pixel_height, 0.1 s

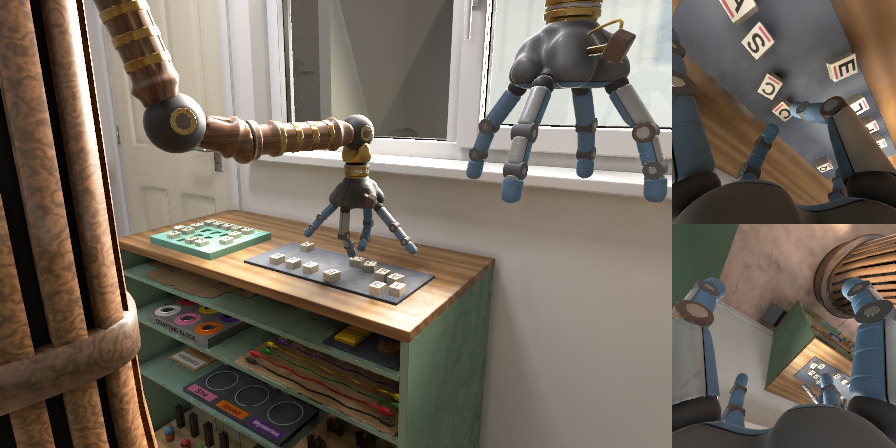R 274 99 577, 0 100 0, -69 0 73, 195, tips 0 -110 179, 109 0 179, 0 109 179, -109 0 179. L 48 361 1094, 0 100 0, -51 0 -86, 31, tips 0 25 179, 146 0 157, 0 -25 179, -146 0 158. Base. Camera 419, 0 26 96, 100 1 0

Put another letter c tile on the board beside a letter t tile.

R552175320 L356247056500500500499t500500500i500500500m500500500r500500500 B500500500
